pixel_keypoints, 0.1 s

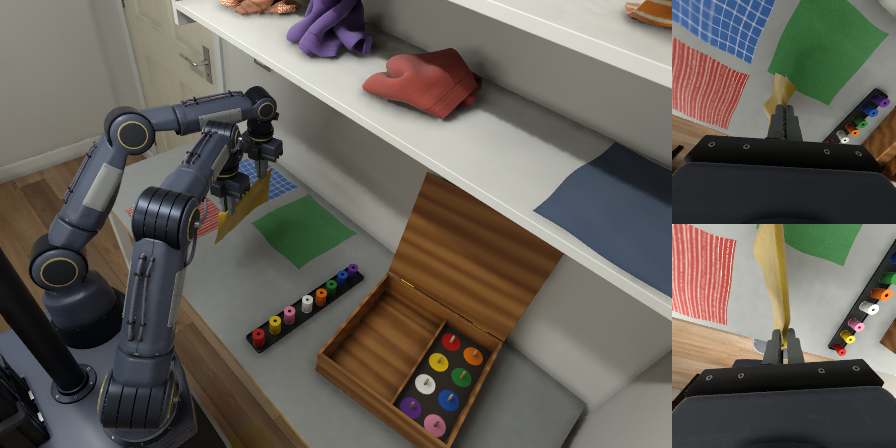R -281 -39 1130, -10 71 70, 91 34 -21, 8. L -214 -145 1245, -10 71 70, 92 34 -21, 2. Base. Camera 1835, 10 -70 -70

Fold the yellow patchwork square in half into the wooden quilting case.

R390422500390475499396479501 L425371500431426499421422501 B512462484
